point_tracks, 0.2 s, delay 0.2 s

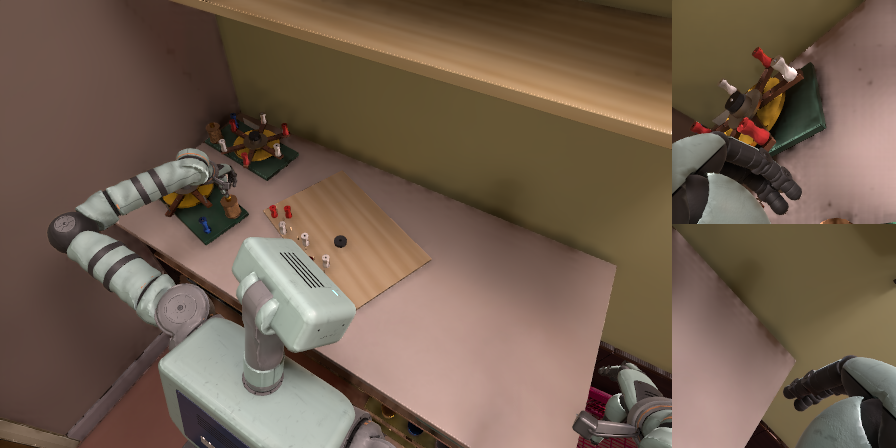R 376 253 533, 2 61 79, 53 -68 51, 81, tips 13 -10 103, 18 89 104, 3 90 105. L -318 -105 1125, 2 61 79, -20 78 -60, 29, tips 13 -18 105, 20 -59 105, 5 -60 105. Base. Camera 919, -3 -61 -79
0: (657.1, 378.2, 0.438)
1: (595.2, 437.1, 0.508)
2: (607.8, 371.5, 0.559)
3: (0.013, -0.010, 0.103)
4: (0.018, 0.089, 0.104)
5: (0.003, 0.090, 0.105)
10: (217.4, 157.4, 1.030)
11: (225.1, 193.7, 1.110)
12: (231.1, 181.8, 1.140)
13: (0.013, -0.018, 0.105)
14: (0.020, -0.059, 0.105)
15: (0.005, -0.060, 0.105)
base: (0.000, 0.000, 0.000)

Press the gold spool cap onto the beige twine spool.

0: (658.1, 379.2, 0.438)
1: (595.9, 438.0, 0.507)
2: (608.5, 372.3, 0.558)
10: (218.7, 160.9, 1.040)
11: (226.4, 196.5, 1.120)
12: (232.3, 184.8, 1.149)
13: (0.013, -0.019, 0.105)
14: (0.020, -0.060, 0.105)
